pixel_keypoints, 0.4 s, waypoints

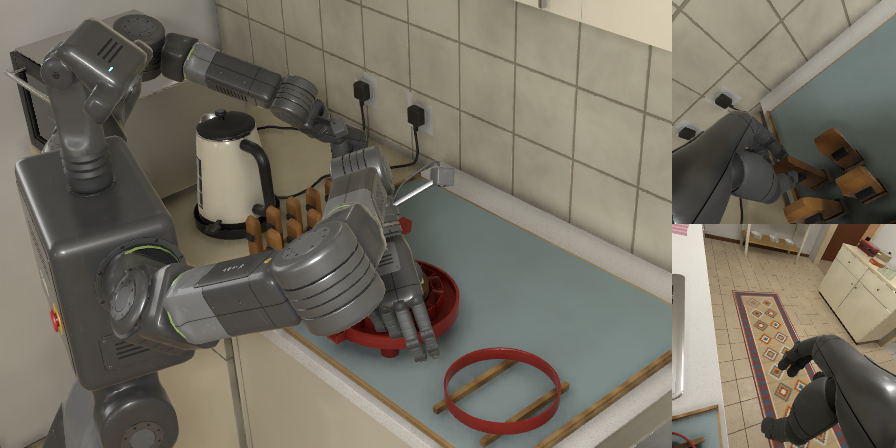R 116 143 1462, 34 79 50, 1 53 -85, 59, tips 15 10 125, 23 84 125, 6 83 126, -10 40 66, -22 39 59. L 28 -89 2119, 6 84 54, -77 38 -51, 0, tips 15 -36 124, 16 -58 125, 6 -44 72, -10 -40 64, -21 -39 58. Base. Camera 1186, -7 -84 -53

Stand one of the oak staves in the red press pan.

R559556500585634500589689500t500500500i501500500m500500500r500500499l501500500 L510324493510411493518407493t501484495i502514495m500500495r500500495l501499497 B500500500
